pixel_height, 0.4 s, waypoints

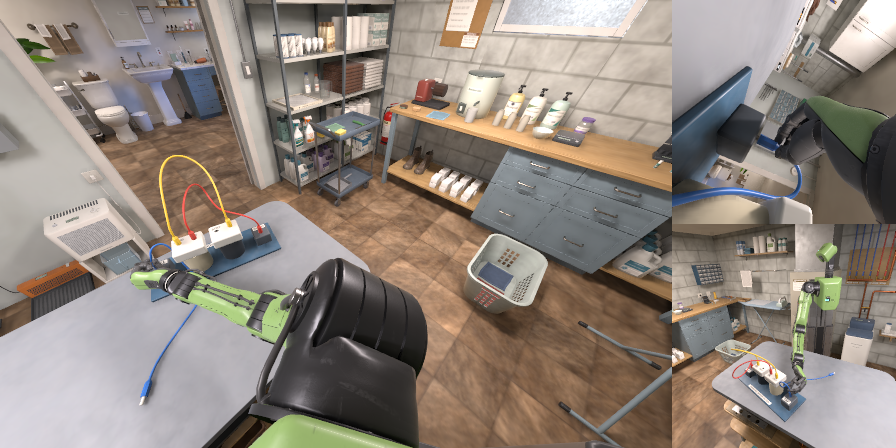R -589 584 428, -53 12 84, -85 -6 -53, 1, tips 15 39 125, 24 56 124, 6 54 126, -10 40 61. Base. Head -77 44. Camera 683, 0 69 72, 100 0 0

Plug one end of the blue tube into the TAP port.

R159269066498501494499t509551463i494476487m497471480r500501496 B500500500
